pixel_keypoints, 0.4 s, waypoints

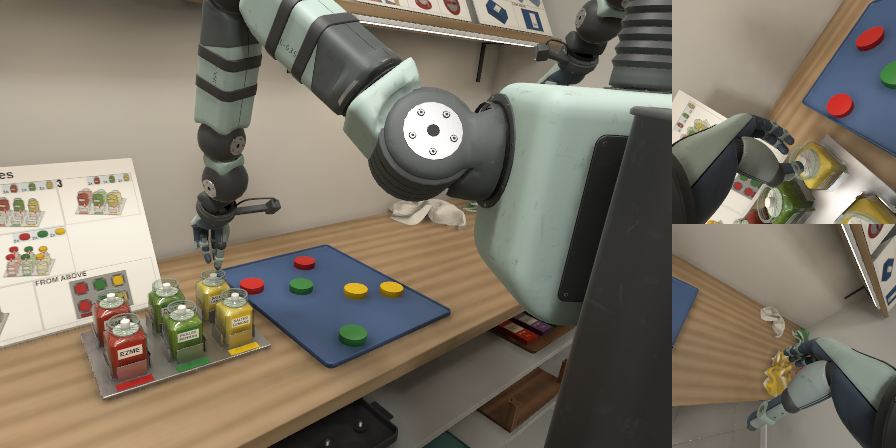R 390 -190 895, -7 94 33, -4 -33 94, 81, tips 13 -10 103, 18 89 104, 3 90 105, -11 90 102. L -224 66 871, -7 94 32, 53 31 -79, 21, tips 12 -22 104, 21 -57 105, 5 -54 105, -9 -35 49. Base. Camera 485, 7 -94 -33

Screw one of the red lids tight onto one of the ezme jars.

R717250501 L393445543403545529384525553t500518500i499483500m500480500r500501505 B500500500
